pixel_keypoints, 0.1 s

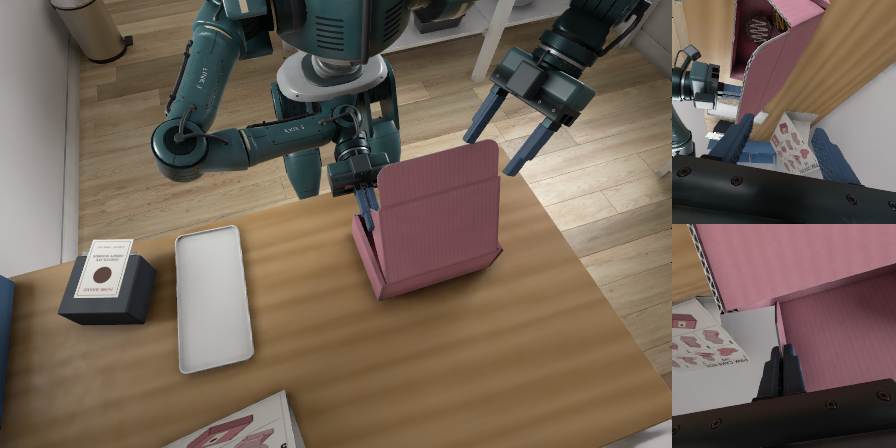R 66 -3 679, 24 91 -35, 97 -22 8, 2. L 217 -102 541, -42 75 52, 47 66 -58, 70. Base. Camera 724, -1 -50 -87

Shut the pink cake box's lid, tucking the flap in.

R519411501531501505540498505 L695315457650463479615397483 B500500500
